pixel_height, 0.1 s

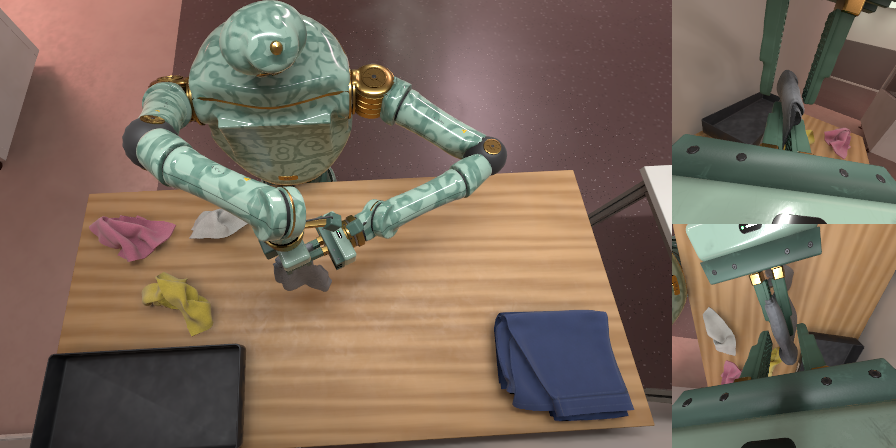R -89 722 214, 0 100 -1, 43 -1 -90, 32. L -91 758 215, -90 0 -44, -44 1 90, 5. Base. Camera 1108, 0 93 36, 100 0 0

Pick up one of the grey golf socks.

R291254390500500500517 L292259350500500500495 B500500500
